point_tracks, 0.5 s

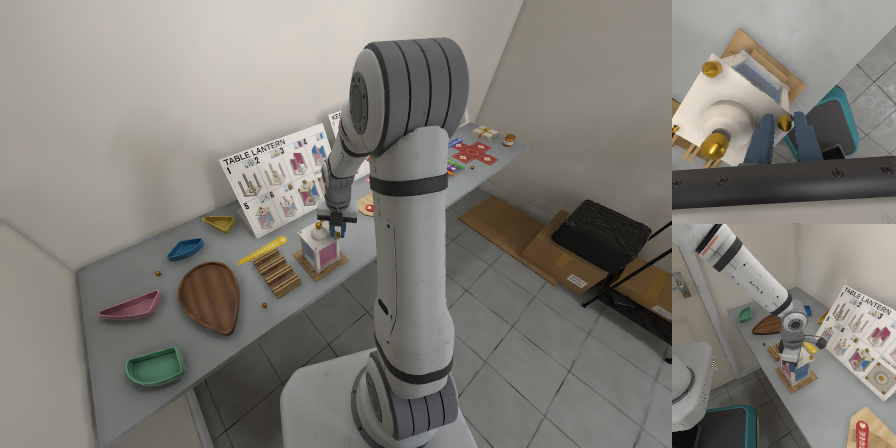R 5 27 788, 0 68 73, 99 8 -8, 20. Base. Head -14 47. Camera 736, 0 -68 -73
0: (337.0, 202.9, 0.701)
1: (330.3, 231.3, 0.790)
2: (343.2, 232.5, 0.787)
base: (0.000, 0.000, 0.000)
head: (-0.245, 0.820)

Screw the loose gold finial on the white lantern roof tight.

0: (337.0, 202.9, 0.701)
1: (333.5, 231.6, 0.789)
2: (340.0, 232.2, 0.788)
